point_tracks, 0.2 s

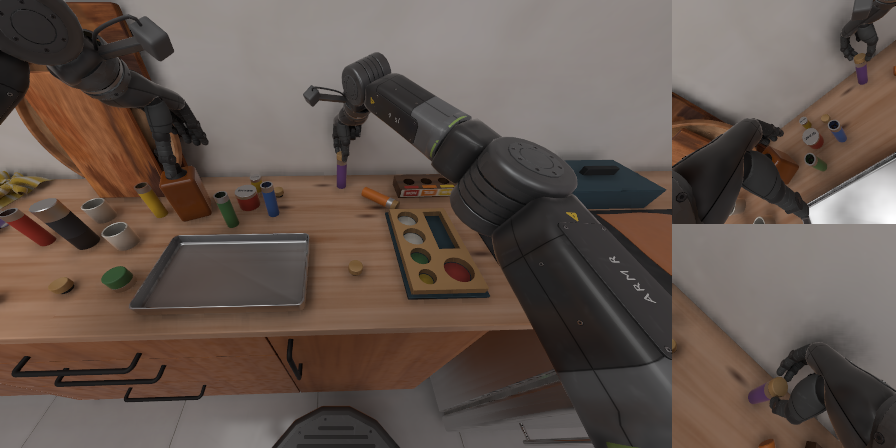R 18 -198 622, 0 71 70, -21 -69 69, 31, tips 15 24 125, 24 71 126, 6 69 125, -10 42 57, -22 41 51. L -271 -129 408, 0 71 70, 0 70 -71, 96, tips 15 12 123, 21 -106 124, 4 -106 125, -13 -107 122, -28 -104 102. Base. Head 0 37. Camera 411, 0 -71 -71
0: (342.8, 105.2, 0.538)
1: (343.8, 156.3, 0.605)
2: (339.5, 147.6, 0.640)
3: (0.015, 0.024, 0.125)
4: (0.024, 0.071, 0.126)
5: (0.006, 0.069, 0.125)
6: (-0.010, 0.042, 0.057)
7: (-0.022, 0.041, 0.051)
10: (147.0, 74.7, 0.323)
11: (169.2, 169.2, 0.367)
12: (199.6, 138.4, 0.449)
13: (0.015, 0.012, 0.123)
14: (0.021, -0.106, 0.124)
15: (0.004, -0.106, 0.125)
16: (-0.013, -0.107, 0.122)
17: (-0.028, -0.104, 0.102)
base: (0.000, 0.000, 0.000)
head: (0.000, 0.650)

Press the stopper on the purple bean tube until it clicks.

0: (342.9, 101.2, 0.532)
1: (344.1, 154.0, 0.596)
2: (339.2, 144.2, 0.636)
3: (0.015, 0.020, 0.125)
4: (0.024, 0.074, 0.126)
5: (0.006, 0.073, 0.125)
6: (-0.010, 0.039, 0.062)
7: (-0.022, 0.040, 0.055)
10: (147.2, 74.9, 0.324)
11: (169.3, 169.2, 0.367)
12: (199.7, 138.5, 0.450)
